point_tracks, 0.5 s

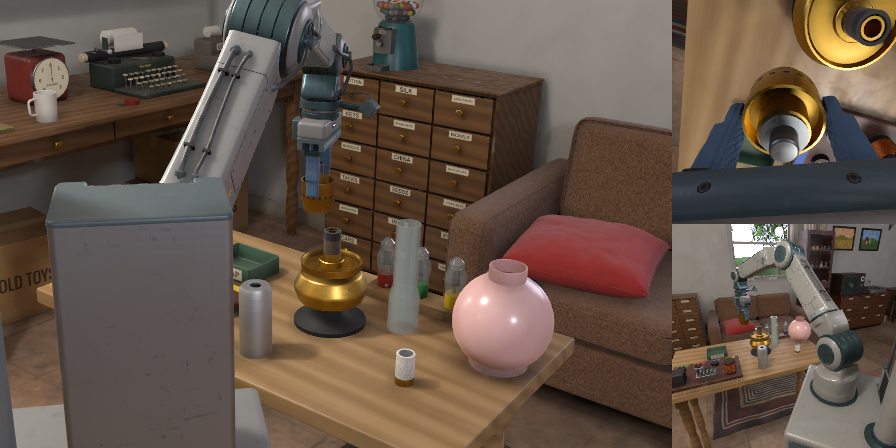R -31 -69 1476, -4 93 36, -25 34 -91, 59. Base. Camera 1460, 3 -93 -36
0: (319.4, 115.0, 1.433)
1: (323.1, 176.4, 1.512)
2: (310.7, 189.9, 1.441)
base: (0.000, 0.000, 0.000)

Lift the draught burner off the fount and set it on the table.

0: (313.5, 175.6, 1.499)
1: (324.0, 234.2, 1.566)
2: (298.1, 244.0, 1.517)
